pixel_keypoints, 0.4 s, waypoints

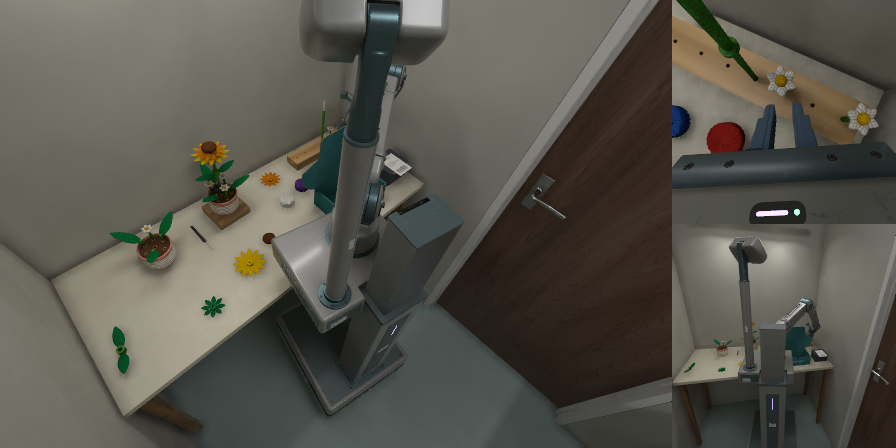R 14 -409 1472, -57 37 73, 28 -75 60, 18. Base. Camera 1019, 8 -60 -79

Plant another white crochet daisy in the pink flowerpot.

R512343522
